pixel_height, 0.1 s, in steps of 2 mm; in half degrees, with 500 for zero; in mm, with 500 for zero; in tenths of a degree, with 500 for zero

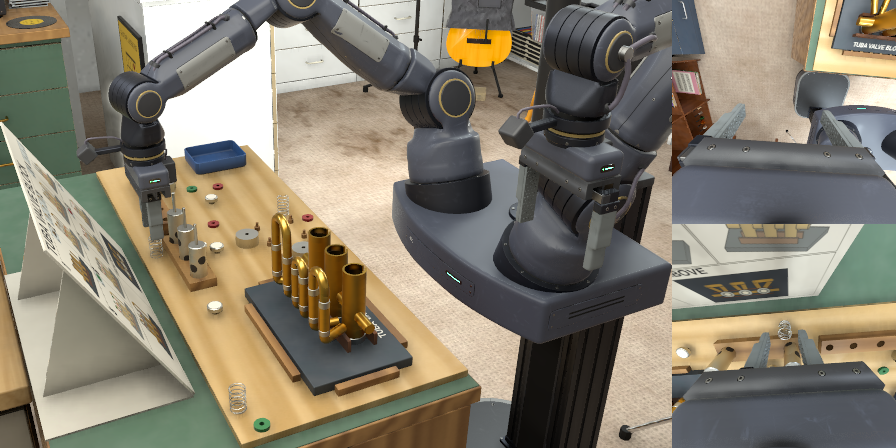R -300 653 1178, 0 100 0, -44 0 90, 40. L 259 459 815, 0 100 0, -44 0 90, 110. Base. Camera 1583, 0 48 88, 100 -1 0

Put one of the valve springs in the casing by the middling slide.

R153228462500500500500 L557233562
